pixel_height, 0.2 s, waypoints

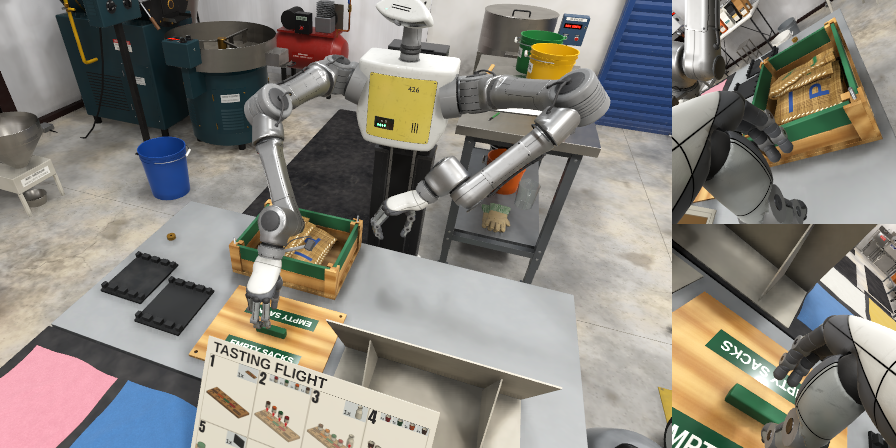R -144 843 749, 0 100 -1, -32 -1 -95, 47, tips 13 18 134, 25 80 136, 7 82 135, -11 43 71. L 175 760 988, -8 100 0, 100 8 3, 50, tips 13 -18 134, 25 -84 135, 7 -83 135, -11 -84 131. Base. Camera 918, 1 60 80, 100 -2 0

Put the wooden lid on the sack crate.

R269318061500500500496t500503500i500498500m500496500r500500500 L391230158t500501500i500500500m500500500r500501500 B500500500
